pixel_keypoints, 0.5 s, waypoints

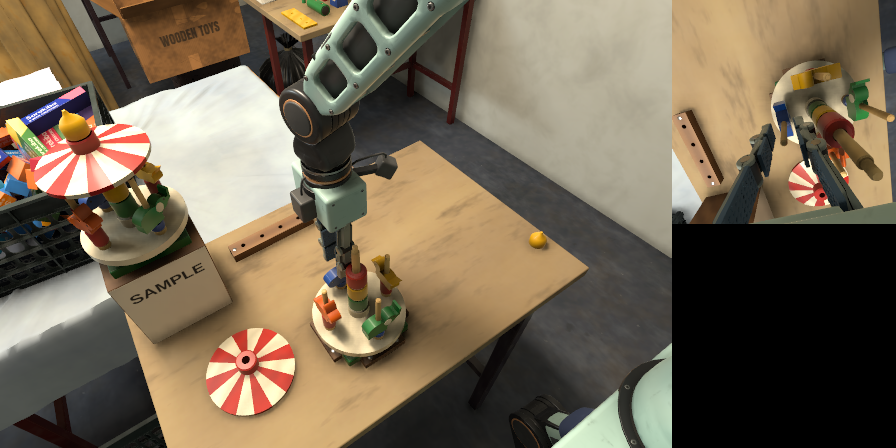R 2 53 667, 7 66 75, 53 61 -59, 30. Base. Camera 656, -7 -66 -75

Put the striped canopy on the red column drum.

R475419408473488434498534407
